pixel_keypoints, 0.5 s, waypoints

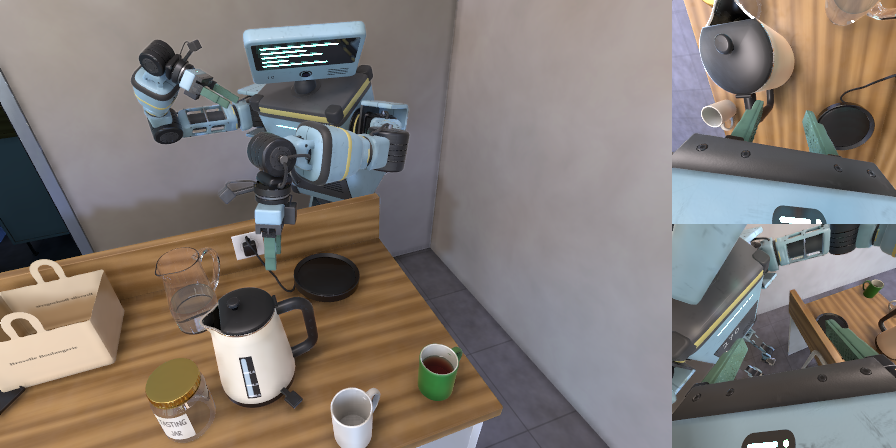R -297 -344 1066, 85 47 24, 3 40 -92, 110. L -126 64 772, -5 91 40, 0 -40 91, 56. Camera 1626, -5 -83 -56

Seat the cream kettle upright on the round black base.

R353279500 L448497474446574457453598453
